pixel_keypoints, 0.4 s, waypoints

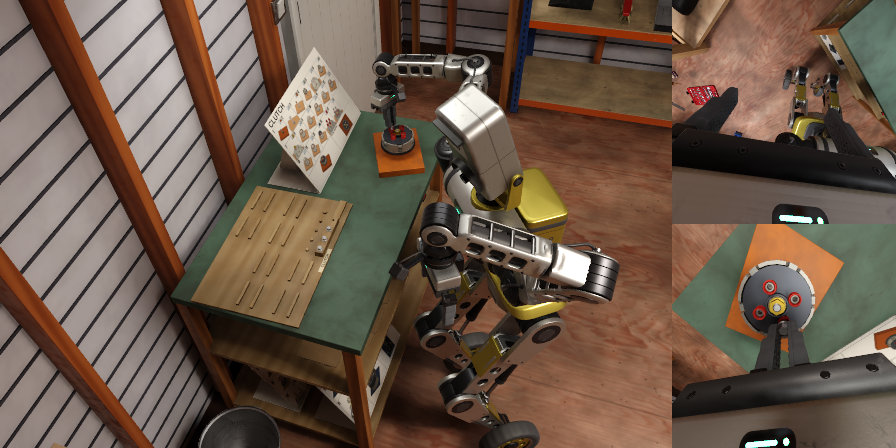R 179 -334 2132, 15 73 66, -73 53 -43, 11. L 198 138 1272, 10 66 75, -24 -71 66, 110. Base. Camera 1527, -10 -66 -75

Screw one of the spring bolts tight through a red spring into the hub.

R551301500556347499552351501 L601547500 B500500500
